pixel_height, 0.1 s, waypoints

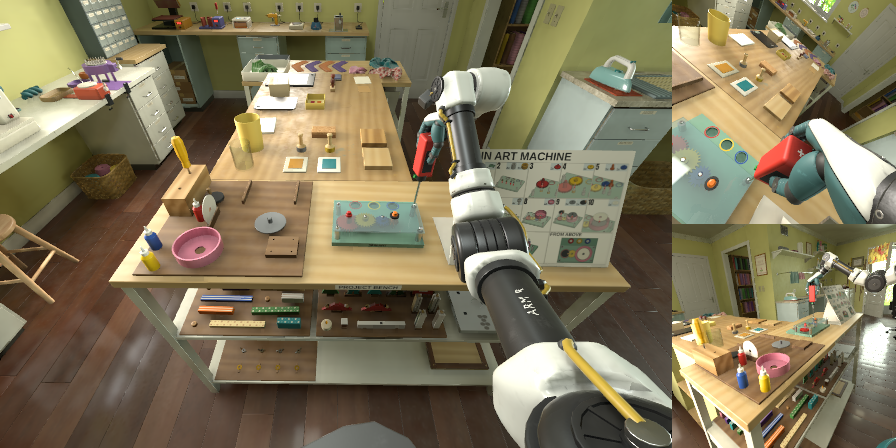R 237 384 677, -7 100 0, -14 -1 99, 36, tips 15 21 124, 23 71 125, 7 72 125, -11 43 56, -22 42 51. Base. Head -23 42. Camera 617, 0 69 73, 100 0 0

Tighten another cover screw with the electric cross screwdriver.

R425155227498499500485t504534488i498482495m499484495r500500500l500500500 B500500500 E501499
